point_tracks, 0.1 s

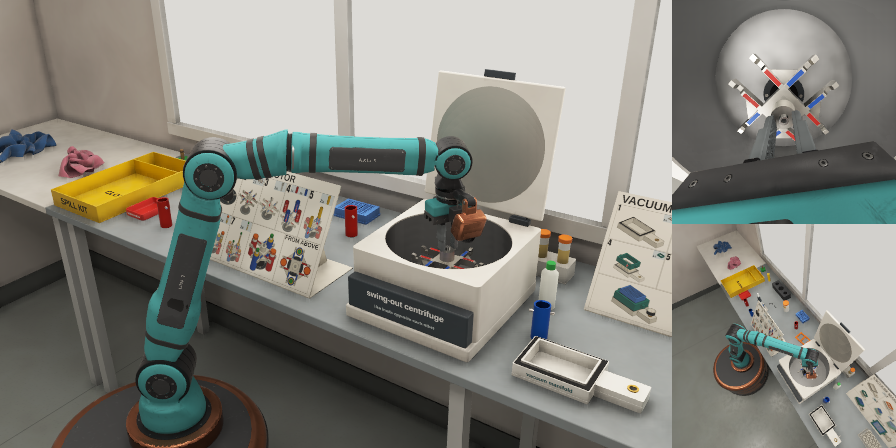R 273 49 1678, 3 90 44, 93 -19 32, 23. Base. Camera 1773, -3 -90 -44
0: (448.8, 198.3, 1.626)
1: (439.1, 245.0, 1.671)
2: (454.6, 241.5, 1.685)
base: (0.000, 0.000, 0.000)

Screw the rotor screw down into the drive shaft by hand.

0: (448.5, 198.3, 1.626)
1: (438.8, 245.2, 1.672)
2: (454.7, 241.4, 1.686)
